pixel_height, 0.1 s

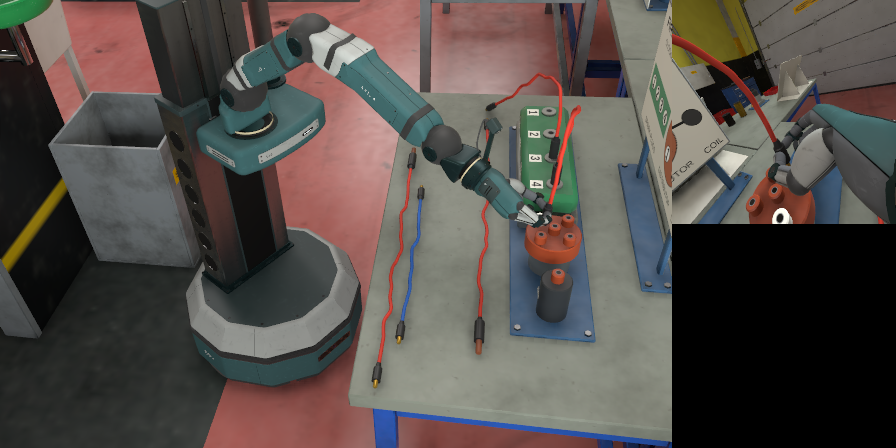R 322 864 954, 88 47 -6, -4 -4 -100, 4, tips 19 33 108, 18 58 109, 7 45 63. Base. Camera 1029, -5 67 74, 100 8 0

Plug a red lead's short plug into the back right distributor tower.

R567217156504499494496t501522484i505478484m500500500
